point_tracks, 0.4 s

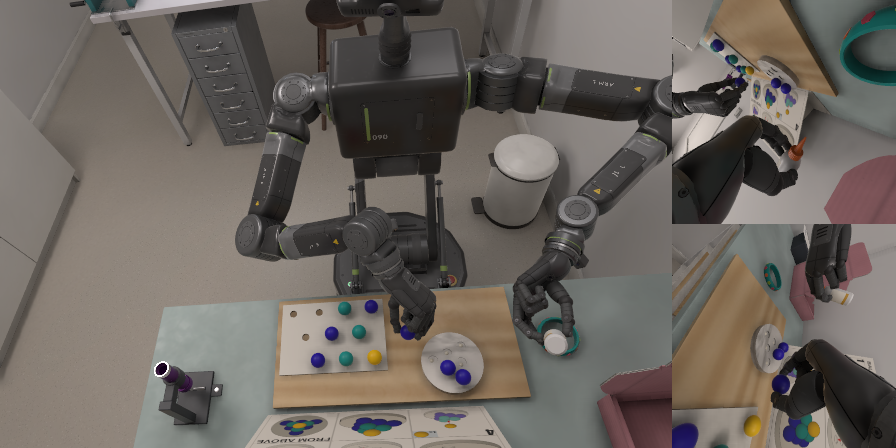R 141 206 860, -9 90 43, 92 24 -30, 14, tips 15 26 124, 16 66 126, 7 46 63, -10 42 56, -22 42 51. L 365 184 753, 0 77 -64, 85 -34 -41, 27, tips 15 -24 124, 23 -66 126, 7 -66 125, -10 -42 59, -21 -41 54. Base. Camera 930, -13 -56 -82
0: (418.5, 277.4, 0.808)
1: (399.2, 327.0, 0.865)
2: (416.5, 332.5, 0.855)
3: (0.015, 0.026, 0.124)
4: (0.016, 0.066, 0.126)
5: (0.007, 0.046, 0.063)
6: (-0.010, 0.042, 0.056)
7: (-0.022, 0.042, 0.051)
10: (530.2, 272.5, 0.830)
11: (565.0, 328.4, 0.744)
12: (536.1, 335.2, 0.763)
13: (0.015, -0.024, 0.124)
14: (0.023, -0.066, 0.126)
15: (0.007, -0.066, 0.125)
16: (-0.010, -0.042, 0.059)
17: (-0.021, -0.041, 0.054)
base: (0.000, 0.000, 0.000)

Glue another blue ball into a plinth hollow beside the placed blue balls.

0: (478.0, 296.8, 0.779)
1: (453.4, 346.0, 0.836)
2: (463.8, 350.8, 0.829)
3: (0.016, 0.037, 0.121)
4: (0.017, 0.053, 0.123)
5: (0.007, 0.045, 0.063)
10: (530.5, 272.5, 0.830)
11: (560.5, 329.5, 0.747)
12: (540.7, 334.1, 0.760)
13: (0.016, -0.030, 0.123)
14: (0.023, -0.061, 0.125)
15: (0.007, -0.065, 0.126)
17: (-0.021, -0.040, 0.054)
